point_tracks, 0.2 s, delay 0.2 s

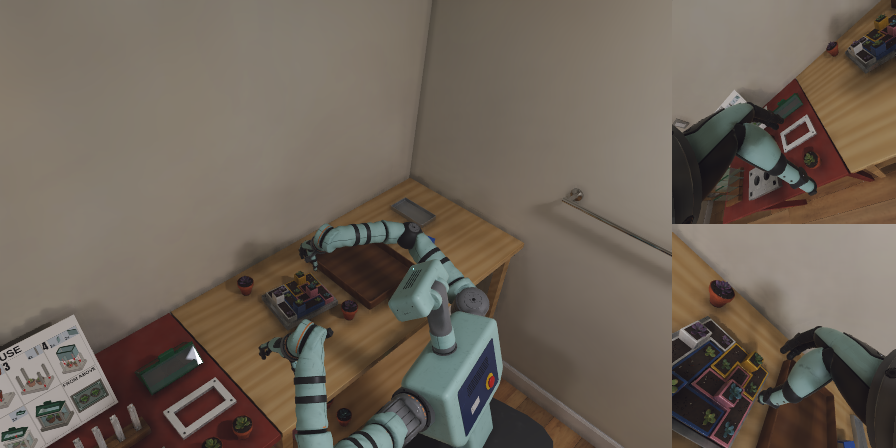R -91 130 1942, 0 76 65, -57 -54 62, 60, tips 12 3 105, 18 76 106, 3 76 105. L -139 353 1439, -3 77 63, 82 38 -43, 81, tips 13 10 103, 18 -89 104, 3 -90 105. Base. Camera 1500, 3 -77 -63
0: (307.3, 234.8, 1.864)
1: (314.6, 267.8, 1.917)
2: (302.0, 254.2, 1.967)
3: (0.012, 0.003, 0.105)
4: (0.018, 0.076, 0.106)
5: (0.003, 0.076, 0.105)
10: (278.5, 331.3, 1.363)
11: (295.9, 372.1, 1.417)
12: (265.0, 352.8, 1.461)
13: (0.013, 0.010, 0.103)
14: (0.018, -0.089, 0.104)
15: (0.003, -0.090, 0.105)
base: (0.000, 0.000, 0.000)

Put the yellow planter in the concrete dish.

0: (318.3, 238.7, 1.824)
1: (325.8, 272.3, 1.877)
2: (312.7, 258.5, 1.927)
4: (0.018, 0.076, 0.105)
10: (278.6, 331.3, 1.363)
11: (295.9, 372.1, 1.417)
12: (265.0, 352.8, 1.460)
